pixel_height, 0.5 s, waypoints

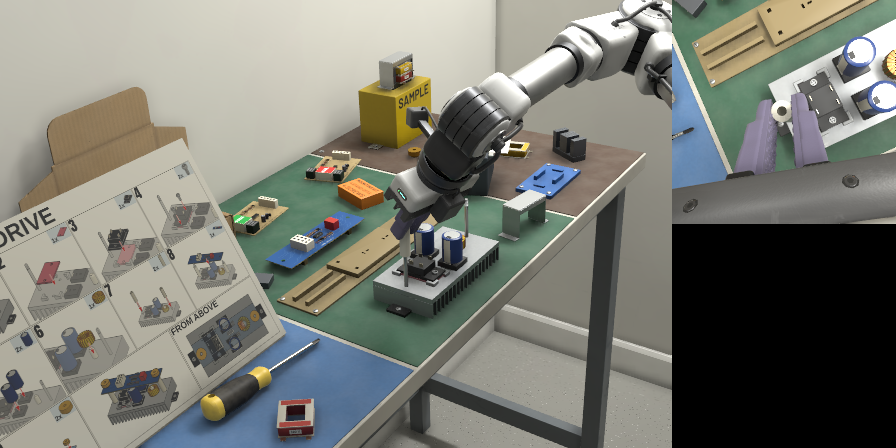R 54 569 1078, -35 82 45, 79 0 61, 13. Base. Camera 697, -3 46 89, 100 7 0

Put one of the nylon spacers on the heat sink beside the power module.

R406252087500500500496
